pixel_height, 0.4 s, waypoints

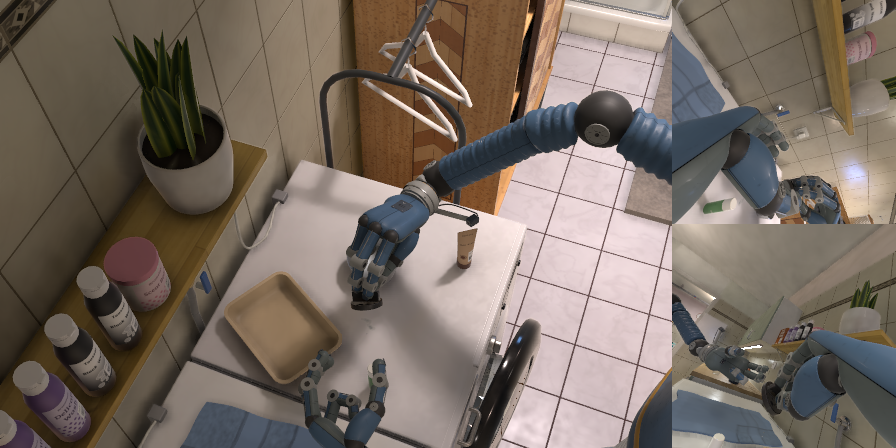R -28 1484 878, -48 55 -68, -42 -83 -38, 3, tips 26 62 196, 42 92 199, 11 91 199, -19 69 90. L -66 1456 677, 22 -14 96, 94 -23 -25, 88, tips 27 -18 198, 42 -132 200, 11 -132 200, -18 -65 107. Camera 1728, -5 82 57, 100 7 0

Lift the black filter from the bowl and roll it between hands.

R366304281468488517497t501508498i499495498m500498499r500500500 L355352273504503502501t500500500i500500500m500500500r500500500
